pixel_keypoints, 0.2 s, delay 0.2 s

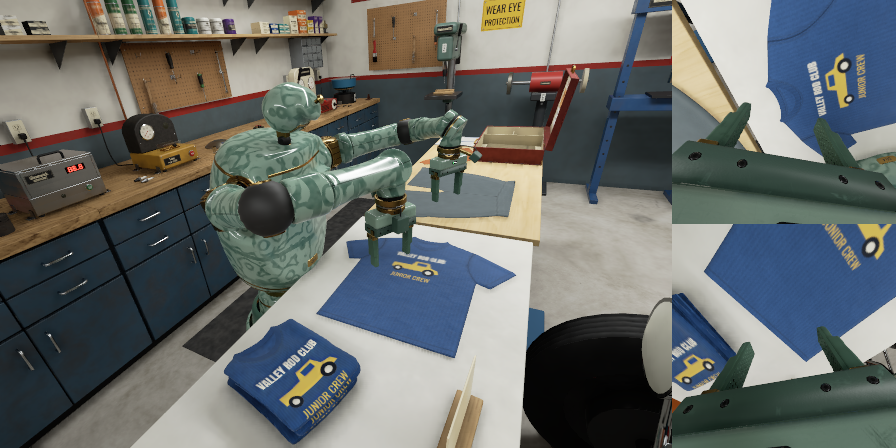R 130 72 806, 8 89 45, 87 -28 41, 83. L 348 -95 1069, 8 89 45, -87 29 -41, 83. Base. Camera 631, -8 -89 -45

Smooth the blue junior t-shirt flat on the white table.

R562505491544578510580567475 L615418513599476526625469500
